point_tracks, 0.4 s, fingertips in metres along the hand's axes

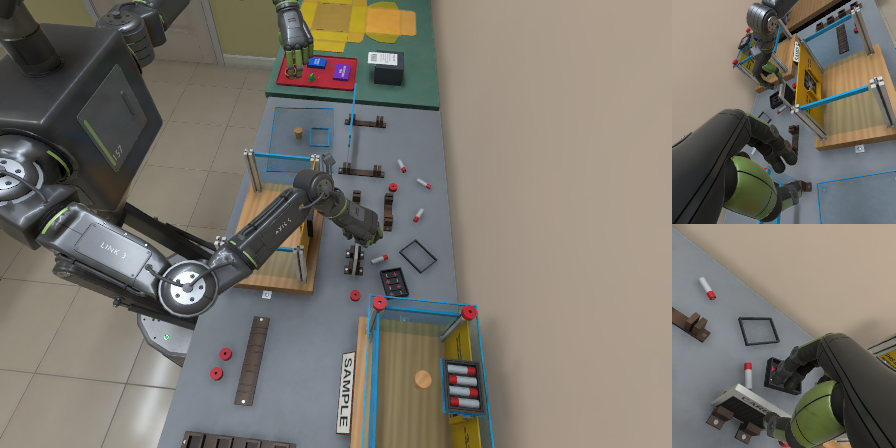R 56 30 883, -3 55 84, 100 9 -3, 29, tips 15 25 124, 24 68 126, 6 69 125, -10 40 66, -21 39 60. L -115 -408 960, 0 62 79, -33 -74 58, 16, tips 15 -31 124, 24 -63 125, 6 -62 125, -10 -40 66, -22 -39 60. Base. Camera 892, 3 -55 -83
0: (362.2, 206.6, 0.783)
1: (347.9, 234.4, 0.884)
2: (367.8, 236.3, 0.883)
3 thumb: (0.015, 0.025, 0.124)
4 index: (0.024, 0.068, 0.126)
5 middle: (0.006, 0.069, 0.125)
6 ring: (-0.010, 0.040, 0.066)
7 little: (-0.021, 0.039, 0.060)
10: (287.1, 22.7, 0.866)
11: (290.3, 66.9, 0.971)
12: (293.7, 73.5, 0.950)
13 thumb: (0.015, -0.031, 0.124)
14 index: (0.024, -0.063, 0.125)
15 middle: (0.006, -0.062, 0.125)
16 ring: (-0.010, -0.040, 0.066)
17 little: (-0.022, -0.039, 0.060)
base: (0.000, 0.000, 0.000)

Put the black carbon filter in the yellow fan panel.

0: (361.4, 214.0, 0.806)
1: (350.0, 240.5, 0.907)
2: (364.5, 241.9, 0.906)
3 thumb: (0.015, 0.029, 0.124)
4 index: (0.024, 0.059, 0.126)
5 middle: (0.006, 0.062, 0.125)
10: (287.2, 22.7, 0.866)
11: (290.3, 66.9, 0.971)
12: (293.8, 73.5, 0.950)
17 little: (-0.021, -0.039, 0.060)
